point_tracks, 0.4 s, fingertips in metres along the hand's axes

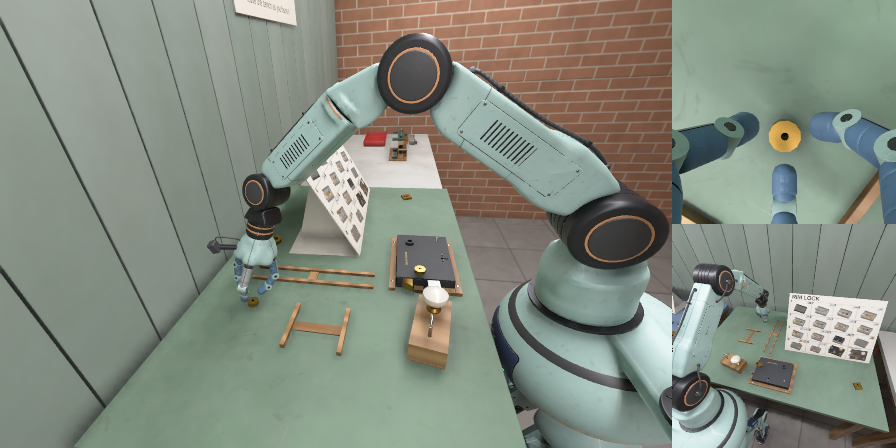R -205 155 713, -25 89 37, 11 -36 93, 38, tips 0 -27 147, 23 14 147, -23 14 147. Base. Camera 524, -6 -87 -49
0: (256.4, 244.5, 0.668)
1: (243.9, 295.5, 0.686)
2: (253.1, 281.8, 0.740)
3 thumb: (0.000, -0.027, 0.147)
4 index: (0.023, 0.014, 0.147)
5 middle: (-0.023, 0.014, 0.147)
base: (0.000, 0.000, 0.000)

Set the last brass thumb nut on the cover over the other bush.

0: (247.7, 243.7, 0.660)
1: (251.7, 295.2, 0.689)
2: (246.2, 280.5, 0.735)
